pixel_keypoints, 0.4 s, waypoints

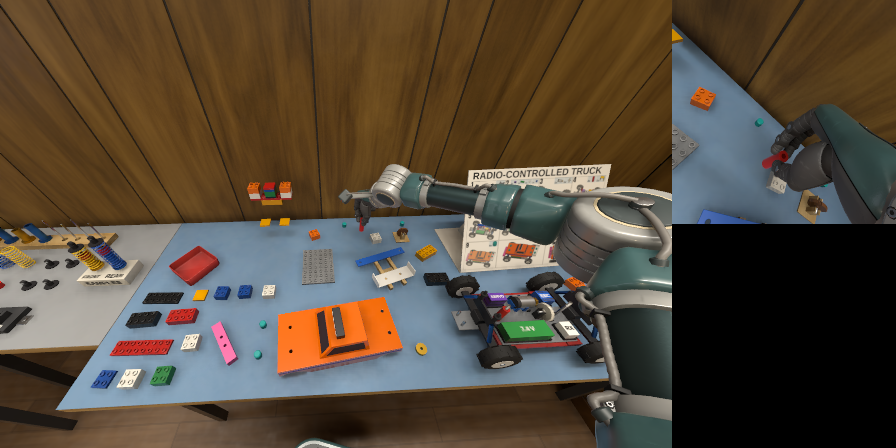R 81 -13 693, -2 71 70, -23 -69 69, 5, tips 14 36 124, 24 54 125, 6 58 125, -10 42 56, -22 42 51. Base. Camera 1391, 0 -74 -68

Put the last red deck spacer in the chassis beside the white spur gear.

R584461379573514398570508391t502510497i498495498m500495498r500500500l500500500 B500500500
